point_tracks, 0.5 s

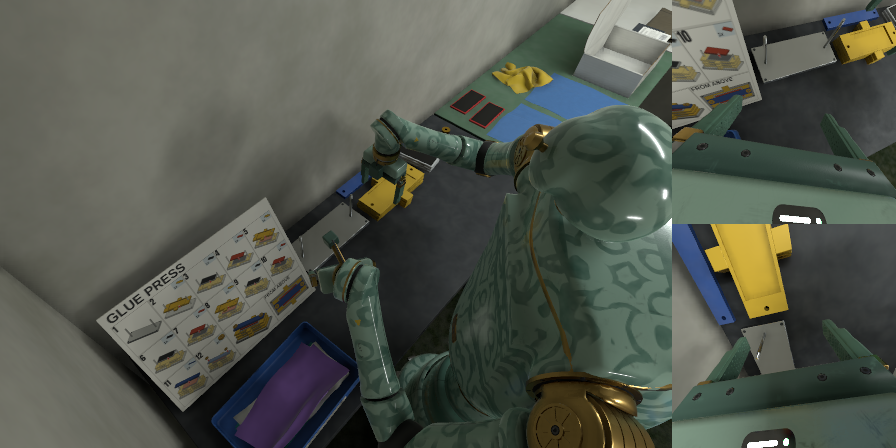R 124 -97 1138, -1 61 80, 74 54 -40, 102. L 5 104 936, -15 -1 99, 97 -22 15, 110. Base. Camera 992, 0 -60 -80
0: (384.4, 155.9, 1.042)
1: (362.8, 176.8, 1.162)
2: (397.2, 199.3, 1.113)
10: (346.9, 275.8, 0.817)
11: (364.6, 262.0, 0.945)
12: (309.6, 275.4, 0.926)
base: (0.000, 0.000, 0.000)

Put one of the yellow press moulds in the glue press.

0: (399.8, 138.9, 1.110)
1: (378.2, 160.0, 1.230)
2: (411.3, 180.5, 1.181)
10: (346.9, 275.7, 0.818)
11: (364.6, 262.0, 0.946)
12: (309.6, 275.3, 0.927)
